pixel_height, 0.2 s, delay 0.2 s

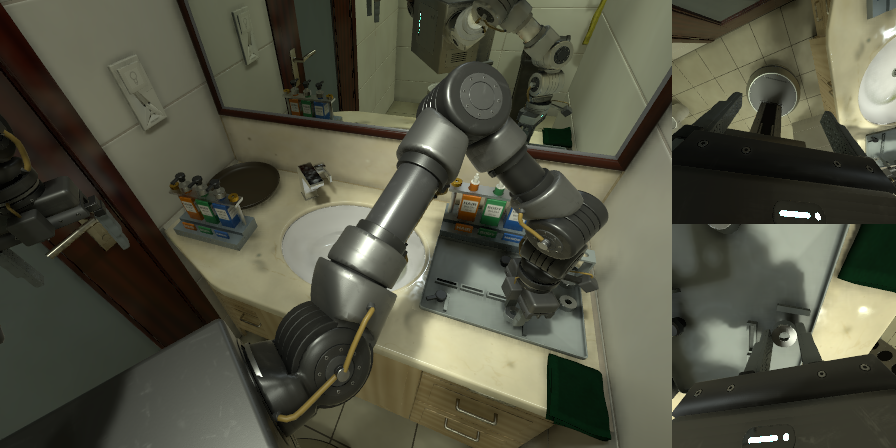R 330 652 348, 0 100 0, -1 0 -100, 33. L -424 347 305, 0 100 0, 84 0 55, 110. Base. Camera 690, -6 71 70, 100 9 0

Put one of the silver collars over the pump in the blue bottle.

R523269102500466500494 L079257343 B500500500
